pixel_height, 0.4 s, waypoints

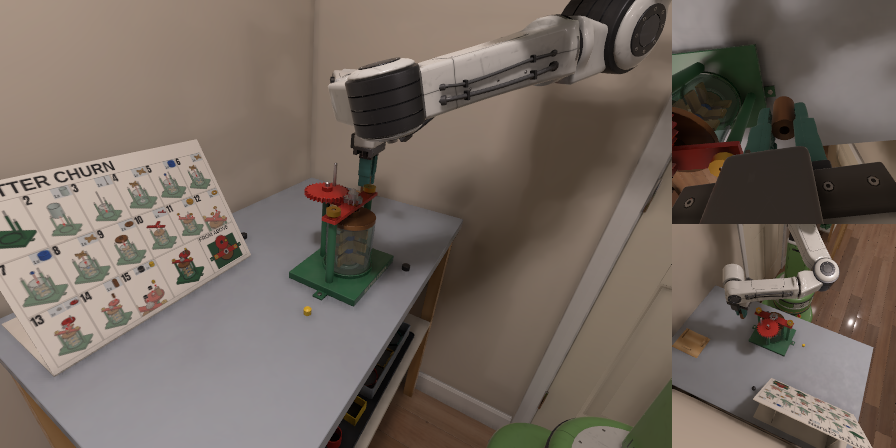R 96 294 817, 0 100 0, 45 0 89, 23. Base. Camera 472, 3 46 89, 100 -6 0

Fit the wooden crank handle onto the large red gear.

R336139294500500500477 B500500500
